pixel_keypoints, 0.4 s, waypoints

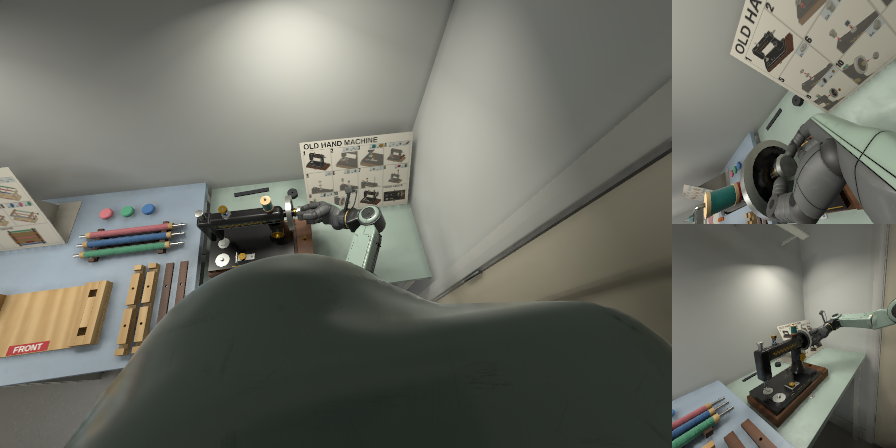R -134 -36 897, -99 12 -6, -9 -27 96, 19, tips 22 30 128, 23 83 130, 8 54 76, -13 50 68. Base. Camera 982, 0 -47 -88

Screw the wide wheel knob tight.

R495476499459481507459484491t500504499i500495499m500500500r500501499 B500500500
